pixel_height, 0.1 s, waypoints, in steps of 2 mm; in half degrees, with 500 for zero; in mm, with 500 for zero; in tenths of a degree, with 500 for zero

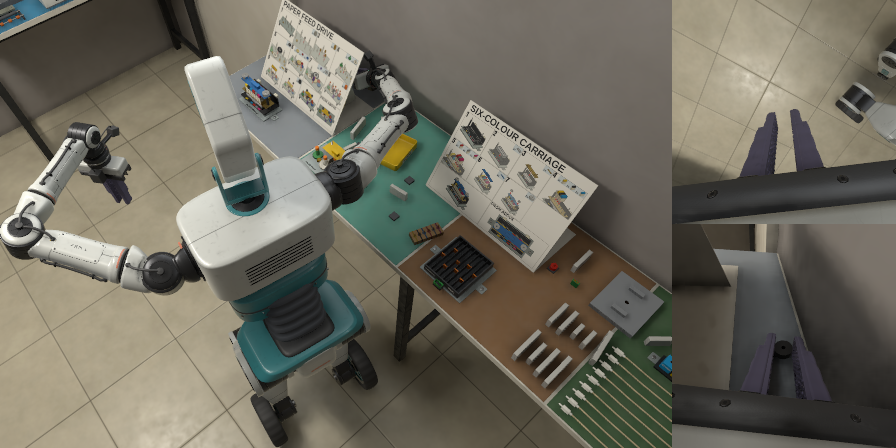R -5 1331 1595, -40 50 77, 89 0 46, 23. L -687 1213 952, 0 100 0, 98 0 -22, 19. Base. Camera 2150, -5 82 57, 100 6 0

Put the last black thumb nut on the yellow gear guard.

R354072409499500499477 L122197469500499499500 B500500500
